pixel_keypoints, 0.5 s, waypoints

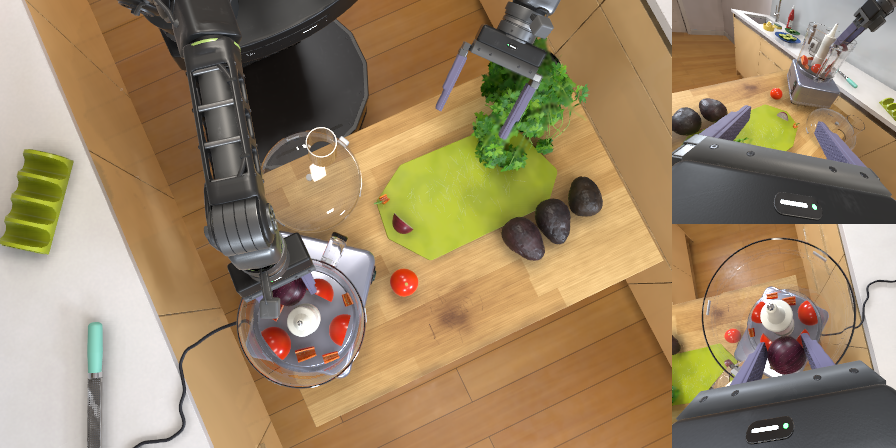R -73 113 919, 15 43 89, -90 42 -5, 58. L 239 -186 992, -38 84 39, -92 -40 -2, 110. Camera 1179, 0 -12 -99

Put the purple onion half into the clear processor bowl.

R441576547475592546438617547 L669241500601317500669362500
